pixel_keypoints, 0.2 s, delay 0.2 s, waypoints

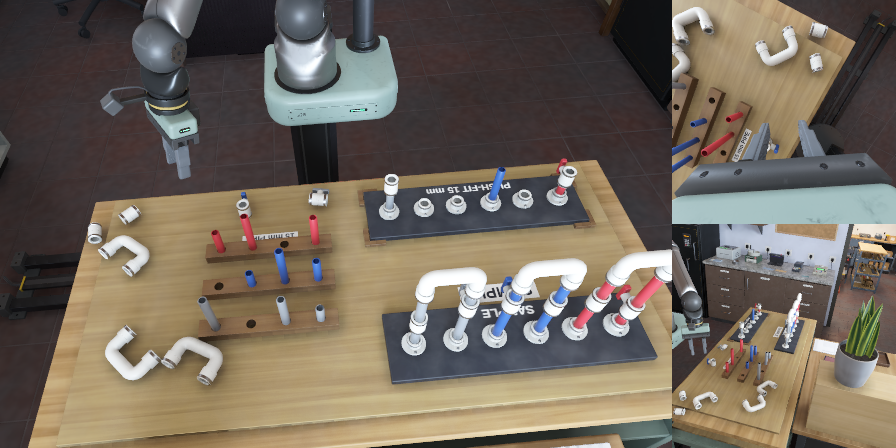R -287 -109 897, -10 71 70, -59 -61 53, 40. Base. Camera 803, -4 -60 -80

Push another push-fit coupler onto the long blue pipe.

R286340526304437524289411520 B500499500
